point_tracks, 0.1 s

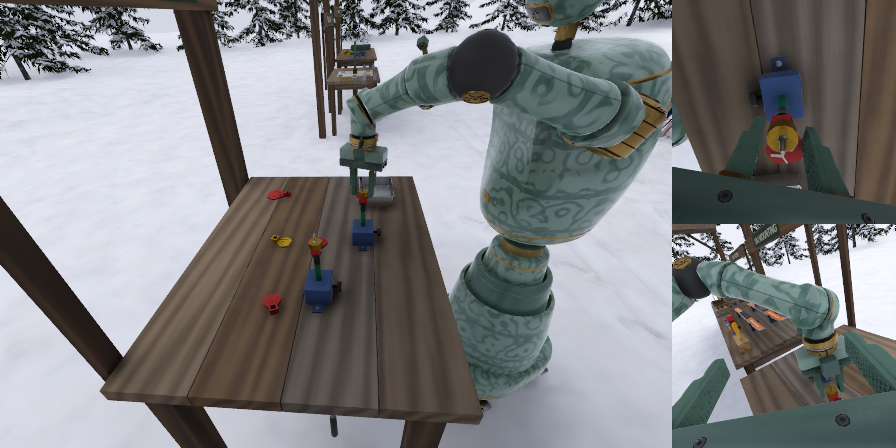R 197 -351 774, -50 56 -66, -86 -21 46, 110. L 71 -88 803, 3 82 57, -91 -21 36, 36. Base. Camera 546, -4 -82 -56
0: (425.6, 75.0, 0.853)
1: (437.5, 86.3, 0.744)
2: (387.9, 86.1, 0.804)
10: (362.6, 146.4, 0.735)
11: (351.9, 188.3, 0.813)
12: (371.7, 191.9, 0.793)
base: (0.000, 0.000, 0.000)

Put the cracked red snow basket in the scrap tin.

0: (425.7, 75.1, 0.853)
1: (437.6, 86.3, 0.744)
2: (388.0, 86.1, 0.804)
10: (362.7, 146.2, 0.735)
11: (352.1, 188.0, 0.814)
12: (371.7, 191.8, 0.793)
